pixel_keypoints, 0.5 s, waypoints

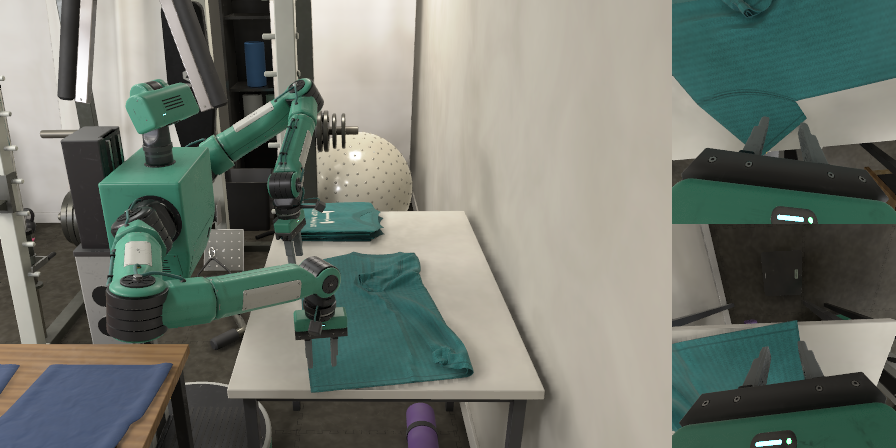R -31 300 1323, 2 92 40, -99 6 -9, 40. L -113 89 1683, 12 92 37, -31 39 -87, 44. Base. Camera 1657, -2 -92 -39

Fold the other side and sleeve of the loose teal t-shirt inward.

R483641504497709504473712504 L444493525442555530456545518 B500500500
